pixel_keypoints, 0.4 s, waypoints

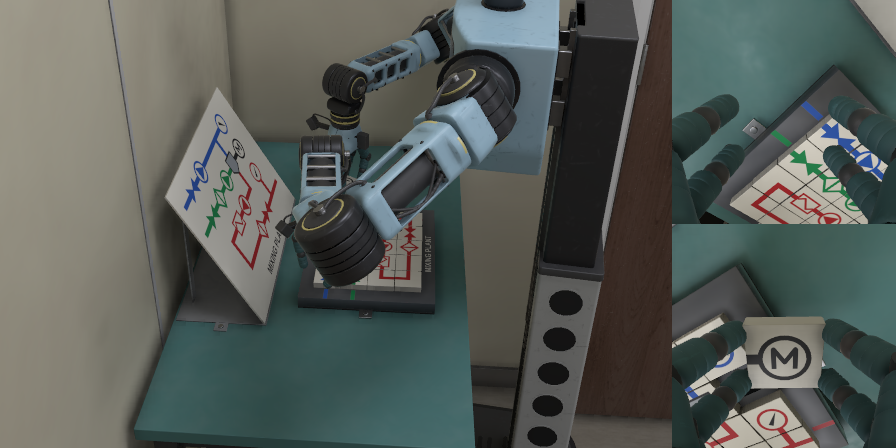R 19 -90 1821, 1 83 56, 55 -47 69, 43, tips 18 -29 130, 19 30 131, -19 30 131, -19 -29 131. L -21 75 1520, 1 83 55, -61 -43 66, 54, tips 19 35 131, 19 -35 131, -19 -35 131, -19 35 131. Base. Camera 1808, -1 -83 -56

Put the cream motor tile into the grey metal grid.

R523383471522470473524450472t500514496i500476493m500476493r500523493 L481531438464613432502625451t500500500i500500500m500500500r500500500 B500500500
